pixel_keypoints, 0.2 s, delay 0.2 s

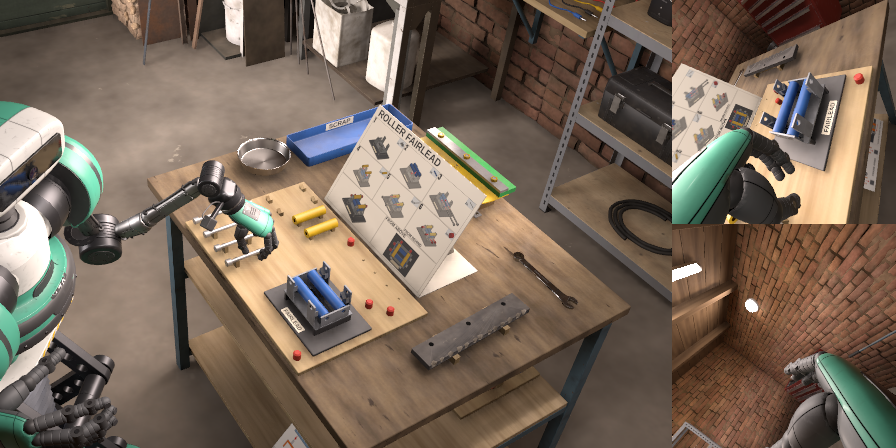R -321 196 1017, 73 -49 47, 67 44 -59, 96, tips 15 -12 123, 21 106 124, 4 106 125, -13 107 122, -28 104 102. L -187 62 1854, -12 65 75, -98 -19 0, 22, tips 15 -28 125, 24 -65 125, 6 -65 126, -10 -40 66, -22 -39 60. Base. Camera 1417, 8 -75 -66

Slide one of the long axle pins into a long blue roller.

R156821500 L407449537400503534419512528t500500500i500500501m500500500r500500500l500500500 B500500500
